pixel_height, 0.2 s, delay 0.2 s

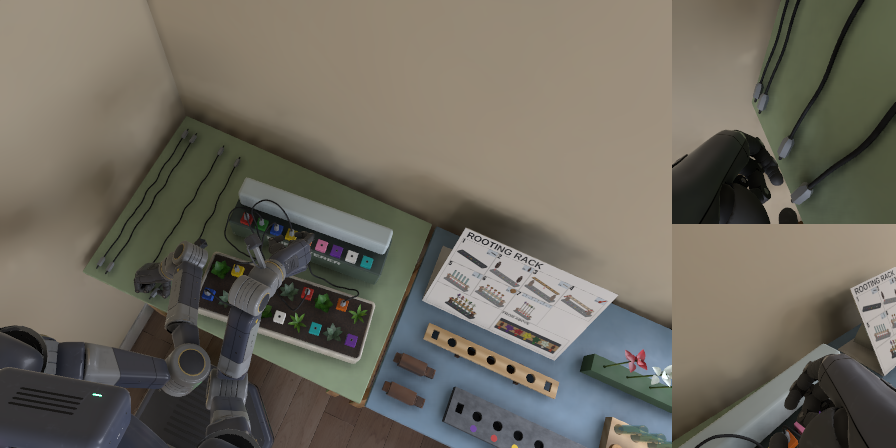R -18 1168 413, -17 71 69, 97 0 24, 13, tips 18 27 107, 17 67 108, 7 44 74, -10 40 66, -21 39 60. L -399 1453 329, -17 83 -53, 91 -8 -41, 13, tips 17 -28 106, 17 -67 108, 6 -44 74, -10 -41 66, -22 -39 59. Base. Camera 1477, 8 93 36, 100 -8 0

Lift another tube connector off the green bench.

R288235310500500500501t500500500i500500500m500500500r500500499l500500500 L154294000497501499500t500500500i500500500m500500500r500500499l500500500
